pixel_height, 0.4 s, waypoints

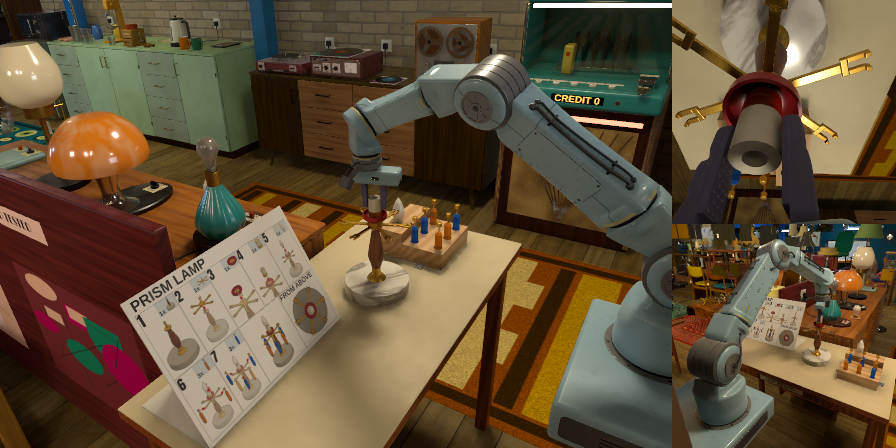R 46 516 1071, 1 100 0, -94 0 33, 32. Camera 760, -3 47 88, 100 6 0

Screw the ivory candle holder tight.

R367201244500509500495
